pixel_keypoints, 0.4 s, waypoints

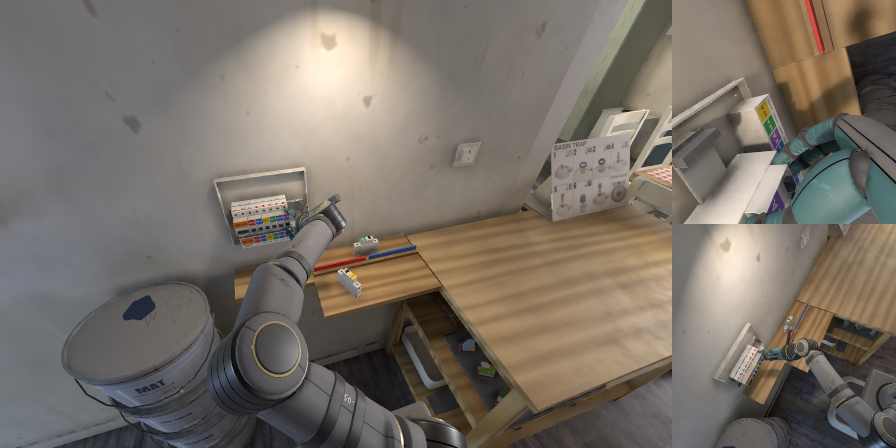R -129 -12 748, -65 -45 61, 1 80 60, 43, tips 12 12 105, 18 67 105, 4 67 105. Base. Head -17 38. Camera 1526, 0 -78 -62

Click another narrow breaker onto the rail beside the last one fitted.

R487520474455480478461511486t500494500i500506500m500506500 B500500500 E501500
